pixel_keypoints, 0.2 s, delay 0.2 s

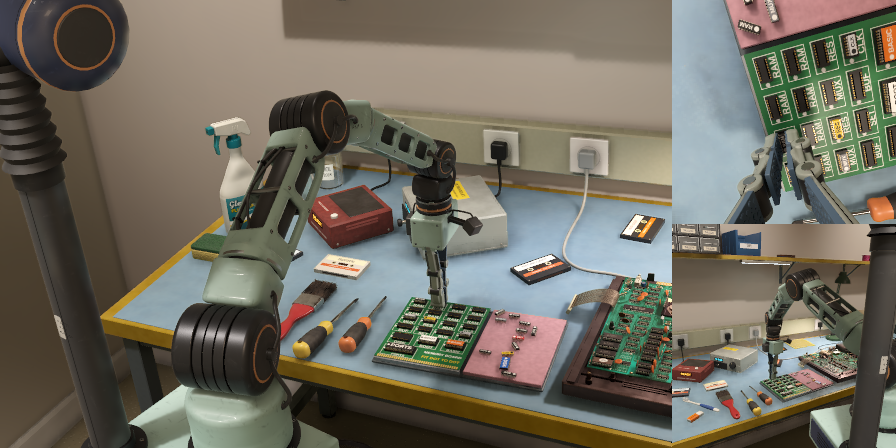R 193 133 1766, 10 89 45, -40 45 -80, 7. Base. Camera 1815, -10 -88 -46

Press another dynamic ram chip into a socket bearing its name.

R598518499604594501598609497 B500500500
